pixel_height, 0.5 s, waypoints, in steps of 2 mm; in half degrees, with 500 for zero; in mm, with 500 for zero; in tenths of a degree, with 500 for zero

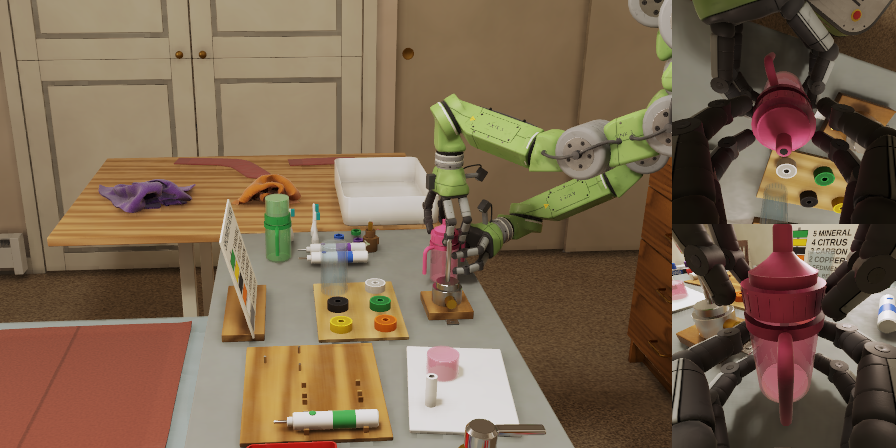R 239 663 1582, -81 15 -57, -58 -1 82, 52, tips 19 -34 146, 18 34 146, -18 34 146, -18 -34 146. L 235 604 1579, 0 100 0, 33 0 -94, 58, tips 18 37 146, 18 -37 146, -18 -36 146, -18 37 146. Base. Camera 1517, 0 35 94, 100 0 0

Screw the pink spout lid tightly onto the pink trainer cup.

R445256427500500500485t500535486i500450477m500450476r500550475 L445232456500366500490t500498500i500503500m500503500r500497500 B500500500
